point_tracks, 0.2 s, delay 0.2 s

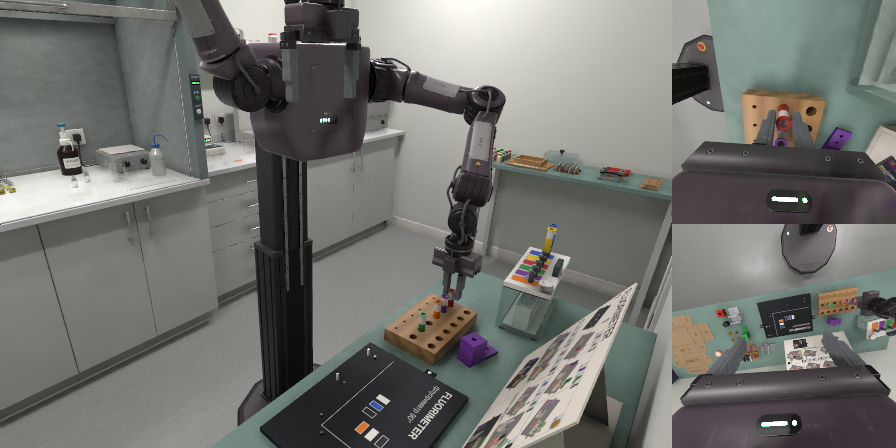R -21 -209 647, -2 92 38, 74 -25 63, 110. L 304 179 1063, -1 93 38, 74 26 -62, 23. Base. Camera 639, 2 -92 -38
0: (322.0, 6.0, 0.601)
1: (288.7, 93.1, 0.606)
2: (350.8, 89.5, 0.688)
10: (457.2, 250.2, 1.018)
11: (459.0, 294.6, 1.050)
12: (443.9, 288.6, 1.077)
base: (0.000, 0.000, 0.000)

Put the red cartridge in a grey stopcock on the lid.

0: (321.8, 6.0, 0.601)
1: (288.7, 93.1, 0.606)
2: (350.7, 89.4, 0.688)
10: (457.3, 247.5, 1.015)
11: (456.9, 291.2, 1.052)
12: (446.0, 286.9, 1.070)
